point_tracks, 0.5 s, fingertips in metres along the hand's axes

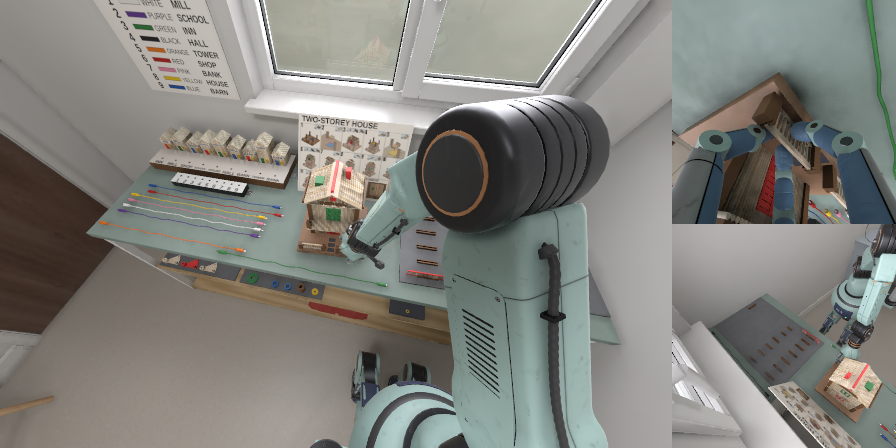R 52 83 770, -8 20 98, -95 29 -14, 18, tips 0 -18 147, 14 9 147, -14 8 146. Base. Camera 1478, 0 -54 -84
0: (356.1, 243.1, 0.653)
1: (355.3, 245.5, 0.772)
2: (345.0, 248.8, 0.767)
3 thumb: (0.000, -0.018, 0.147)
4 index: (0.014, 0.009, 0.147)
5 middle: (-0.014, 0.008, 0.146)
base: (0.000, 0.000, 0.000)

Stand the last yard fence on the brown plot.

0: (348.0, 240.8, 0.631)
1: (353.5, 244.1, 0.748)
2: (343.6, 248.1, 0.747)
3 thumb: (0.000, -0.017, 0.147)
4 index: (0.014, 0.008, 0.147)
5 middle: (-0.013, 0.007, 0.146)
